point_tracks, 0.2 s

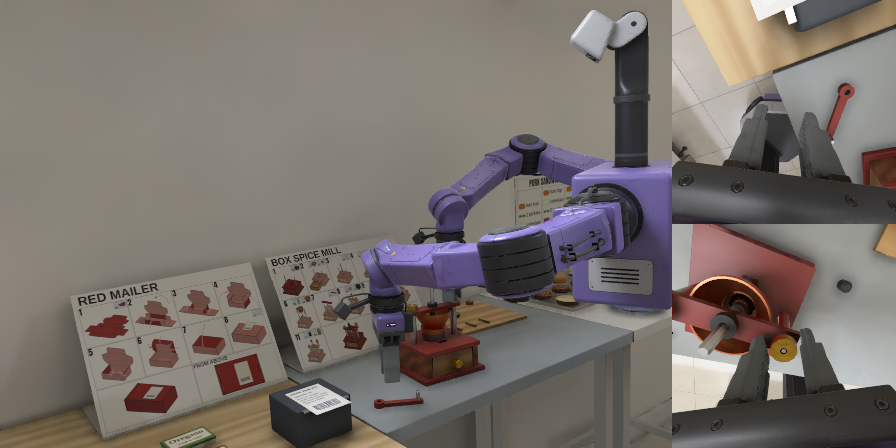R 277 168 1476, 7 99 15, 53 -16 83, 33. L 103 281 1177, 6 99 15, -6 -14 99, 34. Base. Camera 568, -7 -99 -15
0: (448.9, 244.1, 1.458)
1: (446.7, 296.4, 1.454)
2: (455.1, 290.7, 1.498)
10: (386.1, 309.5, 1.160)
11: (387.2, 365.2, 1.204)
12: (391.4, 375.9, 1.151)
base: (0.000, 0.000, 0.000)

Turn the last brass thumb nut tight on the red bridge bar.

0: (448.8, 244.1, 1.458)
1: (452.5, 296.4, 1.450)
2: (449.3, 290.5, 1.502)
